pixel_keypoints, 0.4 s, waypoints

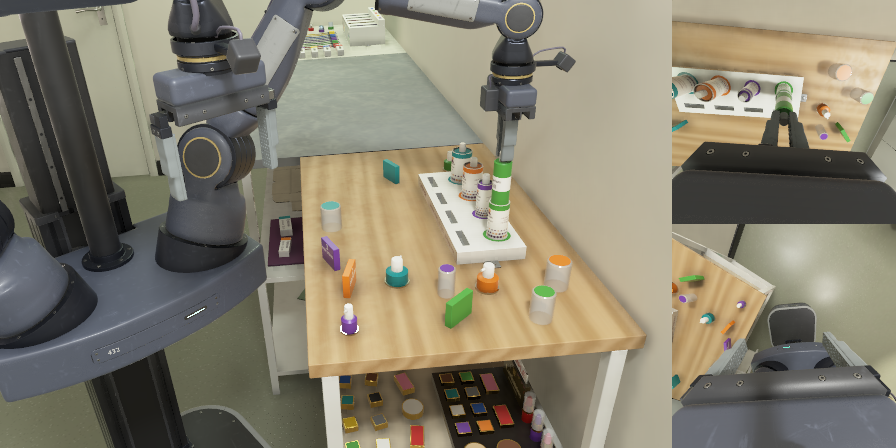R -127 -60 655, 5 88 48, -76 34 -55, 110. L 289 -124 975, 6 88 48, 6 47 -88, 13. Base. Camera 564, -5 -88 -48

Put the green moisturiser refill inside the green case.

R373265500436398500338447500 L672301508668406514664400502 B500500500
